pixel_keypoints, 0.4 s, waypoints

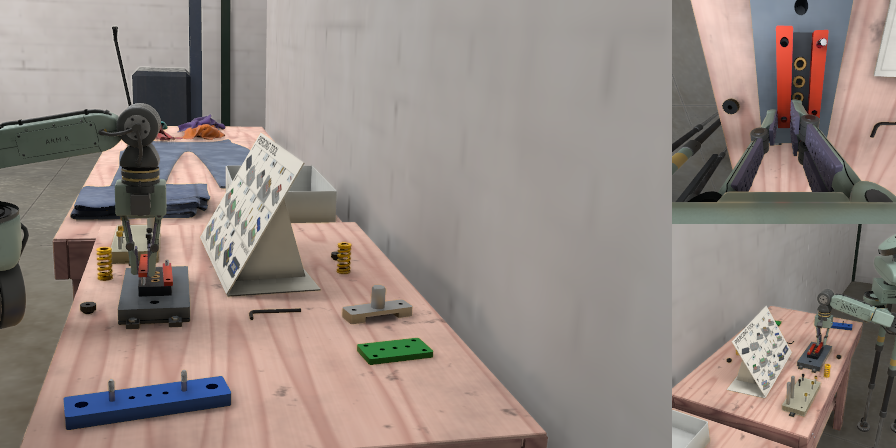R -341 70 1325, -4 97 25, 98 -1 21, 15. Base. Camera 497, 4 -97 -25

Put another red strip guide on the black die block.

R306467501302566503314565500 B500500500
